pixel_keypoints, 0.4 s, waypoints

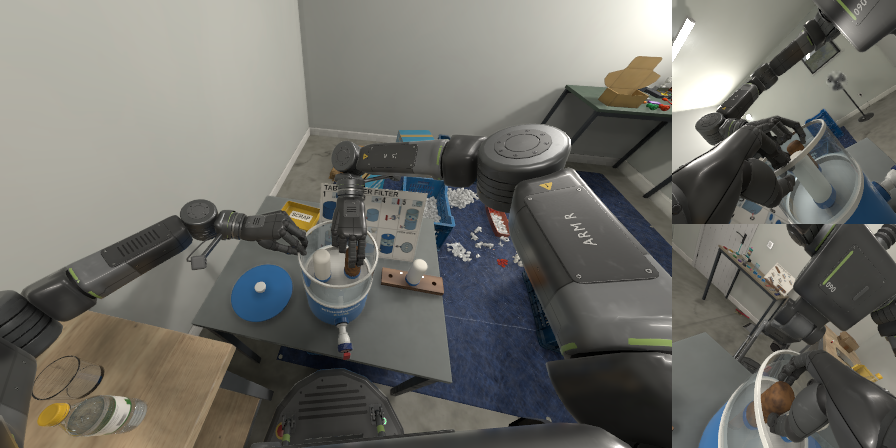R 45 71 548, -1 80 61, -3 61 -80, 46, tips 14 16 124, 24 76 125, 7 77 126, -10 40 66, -21 39 60. L -86 62 537, 64 52 57, -77 41 50, 2, tips 15 -35 123, 22 -53 126, 6 -51 125, -10 -43 56, -22 -41 51. Base. Head -4 46. Camera 696, 1 -65 -76

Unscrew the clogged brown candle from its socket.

R525482493520530489515554502t500500500i500500500r500500500l500500500 L423498503461538499465535506t503488496i498514494m499503499r500500500l501501501 B500500500
